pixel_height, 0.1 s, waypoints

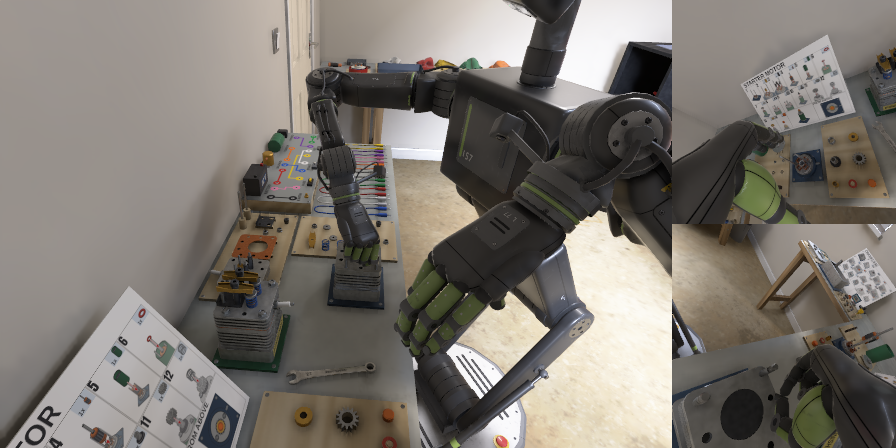R 62 548 656, -8 100 -2, 51 3 -86, 0, tips 18 35 107, 19 53 108, 7 45 63, -10 42 56, -22 42 51. L 133 313 292, 0 100 0, 94 0 34, 96, tips 15 12 123, 21 -106 124, 4 -106 125, -13 -107 122, -28 -104 102. Base. Camera 652, 1 56 83, 100 -2 0

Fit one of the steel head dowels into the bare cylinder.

R358262104487501524500t500505497i501496497m500499500r501499501l500500500 L452313339500500500500 B500500500
